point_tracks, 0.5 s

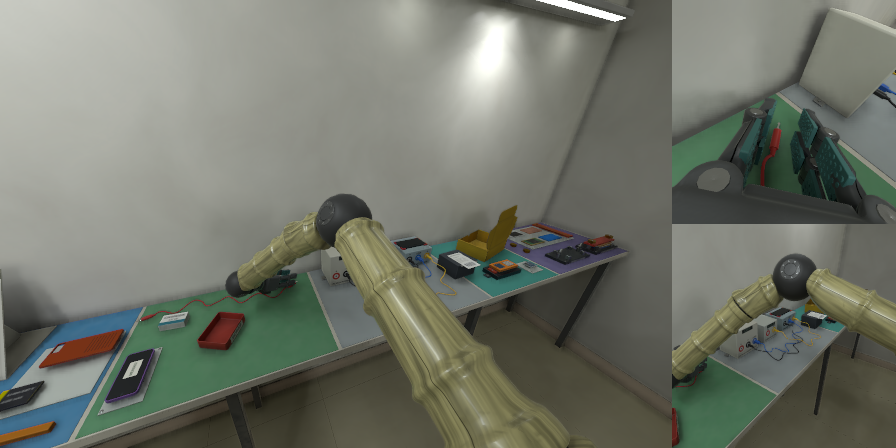R -198 224 938, 53 11 84, 81 25 -54, 30. Camera 637, 0 -92 -40
0: (265.1, 279.5, 0.837)
1: (283.7, 274.3, 0.951)
2: (291.9, 278.8, 0.924)

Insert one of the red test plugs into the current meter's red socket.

0: (265.7, 283.1, 0.848)
1: (284.9, 278.0, 0.960)
2: (291.7, 281.8, 0.937)
